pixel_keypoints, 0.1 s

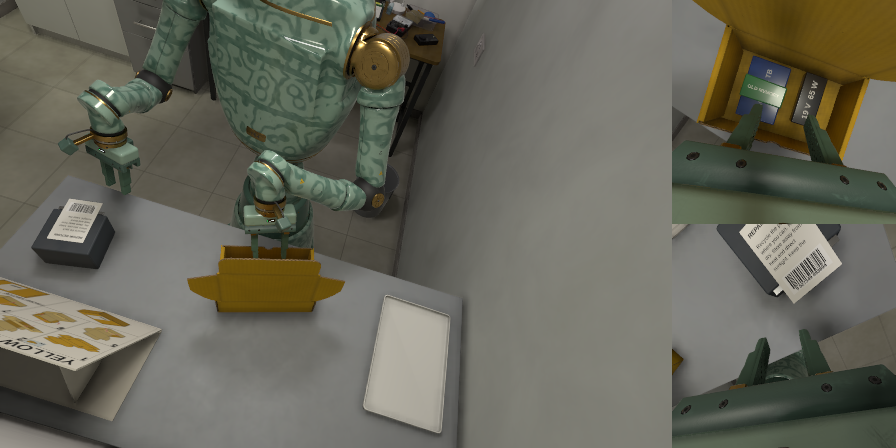R -525 -95 900, -24 73 64, -87 -45 19, 39. L -157 70 882, -10 84 53, -97 4 -25, 54. Base. Camera 901, 19 -55 -82

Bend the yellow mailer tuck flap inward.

R276375500 L434477500 B499495556
